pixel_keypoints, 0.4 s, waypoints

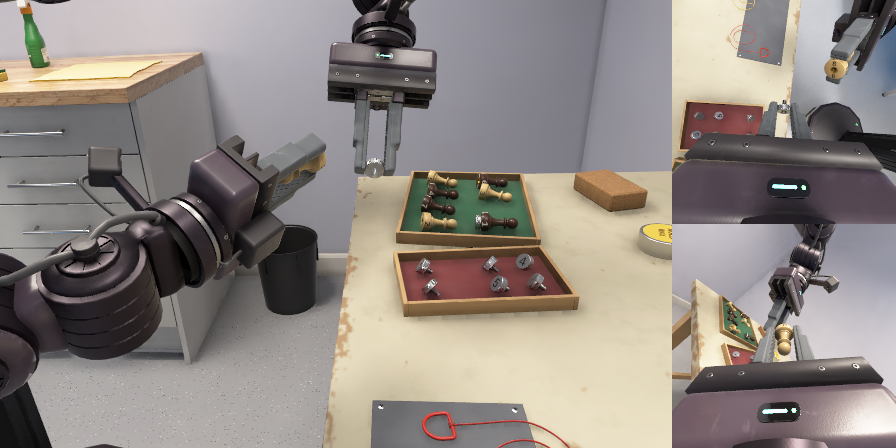R -28 -57 487, 61 -50 62, 28 -60 -75, 26. L 40 -64 555, -8 97 -21, -100 -8 0, 19. Camera 350, -5 -90 -43

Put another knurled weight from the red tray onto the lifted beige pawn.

R368504501465416481471394521 L549208433499364449516367429
